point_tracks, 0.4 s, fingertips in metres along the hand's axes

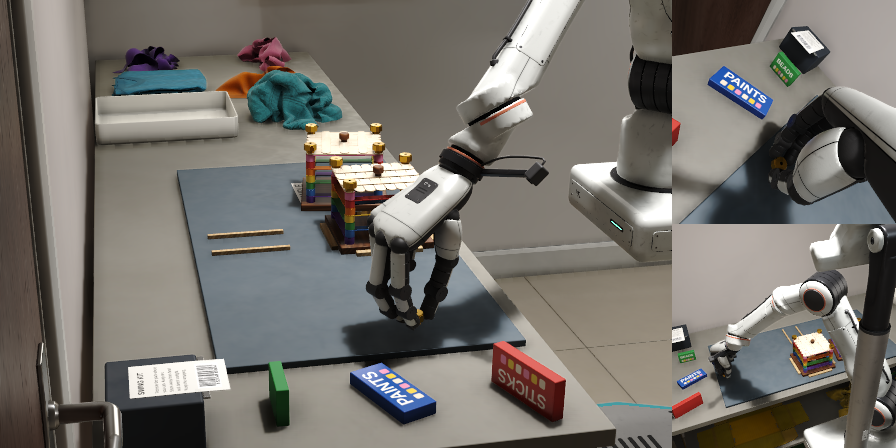R 111 117 1535, 0 93 36, -86 18 -47, 12, tips 20 49 176, 34 81 178, 9 83 178, -14 57 90, -30 56 81. Base. Camera 711, 0 -93 -36
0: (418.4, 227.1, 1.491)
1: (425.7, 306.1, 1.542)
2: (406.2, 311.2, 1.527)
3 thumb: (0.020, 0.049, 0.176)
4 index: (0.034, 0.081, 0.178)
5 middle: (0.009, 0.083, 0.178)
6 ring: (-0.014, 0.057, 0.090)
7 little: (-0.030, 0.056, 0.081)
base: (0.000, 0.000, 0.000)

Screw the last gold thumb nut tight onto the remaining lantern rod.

0: (418.6, 210.1, 1.514)
1: (422.2, 289.0, 1.564)
2: (411.5, 292.9, 1.552)
3 thumb: (0.023, 0.068, 0.171)
4 index: (0.032, 0.072, 0.175)
5 middle: (0.008, 0.073, 0.174)
6 ring: (-0.014, 0.058, 0.084)
7 little: (-0.029, 0.058, 0.076)
